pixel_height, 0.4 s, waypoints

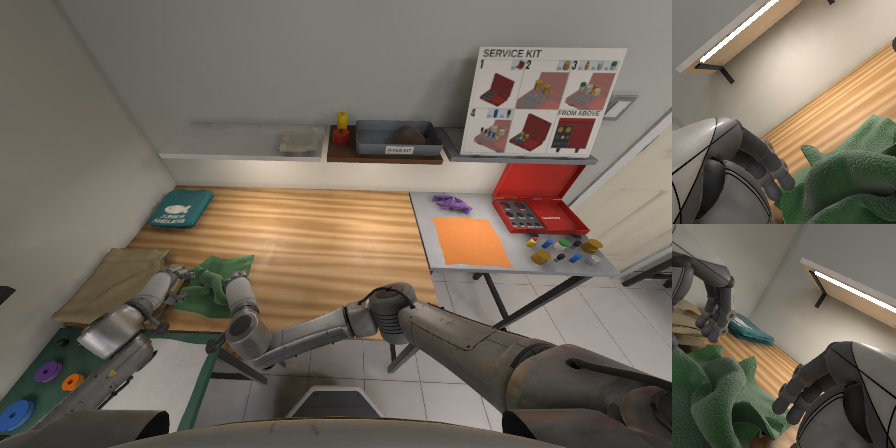R -305 672 308, -28 88 38, -36 -46 81, 39, tips 14 23 135, 25 79 136, 6 79 136, -11 79 131. L -479 674 332, 0 92 40, -2 40 -92, 39, tips 14 -23 134, 24 -79 135, 6 -79 135, -11 -79 131. Base. Head 0 48. Camera 737, 0 75 67, 100 0 0

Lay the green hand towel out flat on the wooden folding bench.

R239293043501500501499t500501500i500499500m500499500r500499500 L190286041500500500499t500500500i500500500m500500500r500500500 B500500500
